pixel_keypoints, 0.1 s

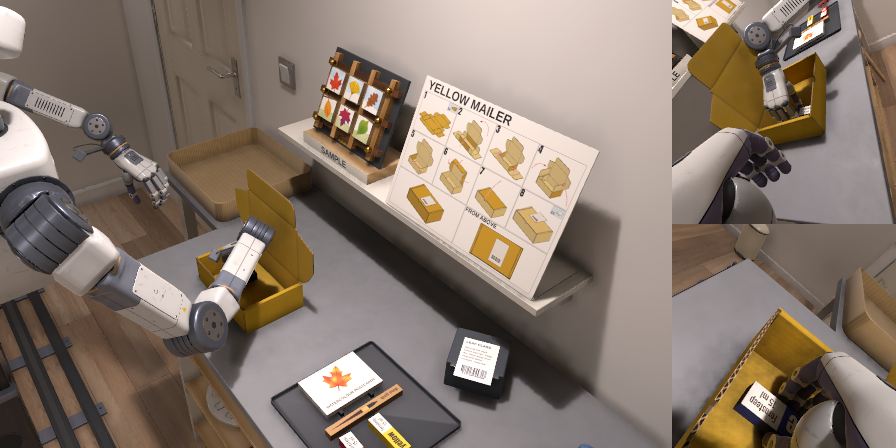R -257 141 1631, 1 82 58, -59 -46 66, 23, tips 16 27 125, 21 66 125, 4 65 125, -13 63 122, -28 61 109. L -498 -60 1661, 9 83 55, -91 -16 39, 50, tips 15 -14 124, 21 -79 126, 4 -79 125, -12 -80 122, -27 -82 109. Base. Camera 1899, -1 -81 -58

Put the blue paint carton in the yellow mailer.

R396524500403583503398575497t499509498i500495499m500496499r500498500l500500500 L299405500300462501323468499t500500500i500500500m500499501r500500500l500500500 B500500500
